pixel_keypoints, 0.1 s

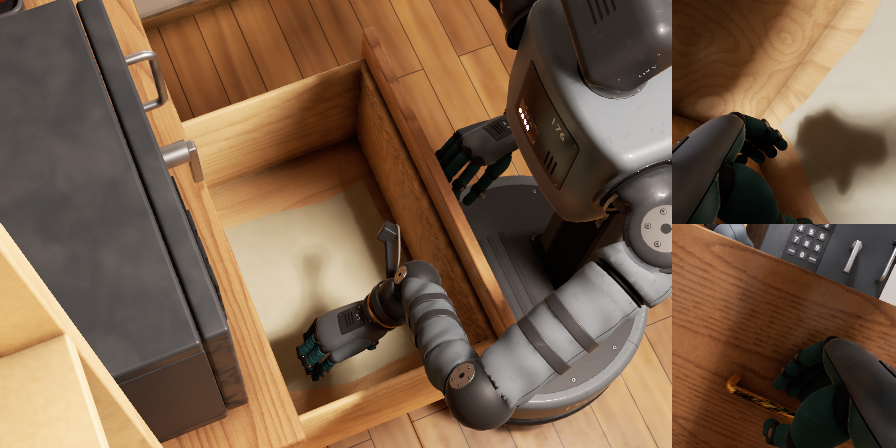R 187 -39 1688, -43 78 46, -70 3 -72, 31, tips 15 24 124, 21 69 125, 4 71 125, -12 70 122, -27 72 109. L 8 185 1661, 2 52 86, 98 -17 7, 73, tips 15 -3 124, 21 -91 126, 4 -91 125, -12 -91 121, -28 -93 108. Camera 2126, 1 -37 -93

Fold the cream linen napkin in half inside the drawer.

R667316492638419490618419486t500500500i500500500m500499500l500500500 L503630500537675500473692500t500500500i500500500m500501500r500500500l500500501
